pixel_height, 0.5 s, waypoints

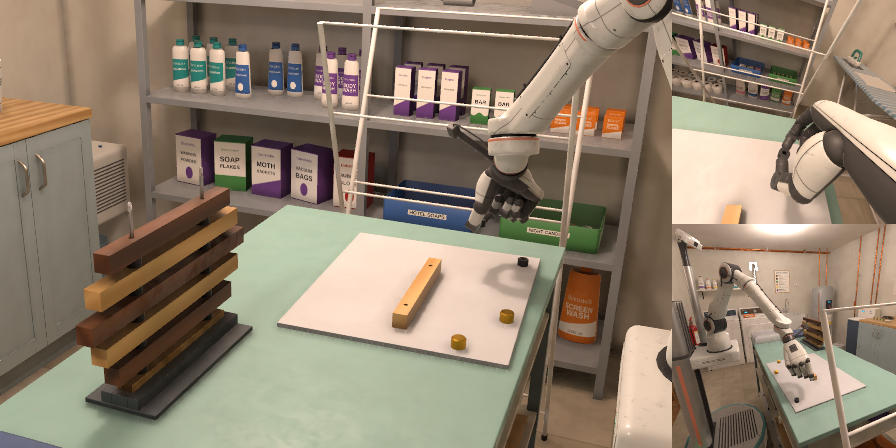R 306 573 1568, -28 94 21, 58 -1 81, 6, tips 25 46 154, 26 84 157, 9 63 92, -14 60 82, -31 59 74. Base. Camera 664, 1 34 94, 100 -2 0

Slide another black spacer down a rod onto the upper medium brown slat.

R435214136499458500494t500508498i501493497m500501498r500501498l500501498 B500500500
